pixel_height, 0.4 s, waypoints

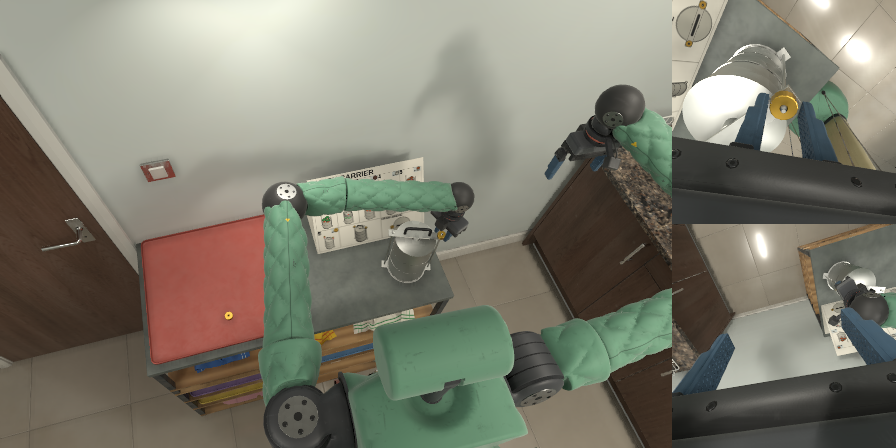R 593 917 699, 0 100 0, -97 0 -23, 110. L 385 1357 767, 0 100 -1, 61 0 -79, 31. Base. Camera 1611, 3 86 51, 100 -3 0

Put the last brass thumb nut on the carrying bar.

R572168694500500500500 L443224314501485500500 B500500500
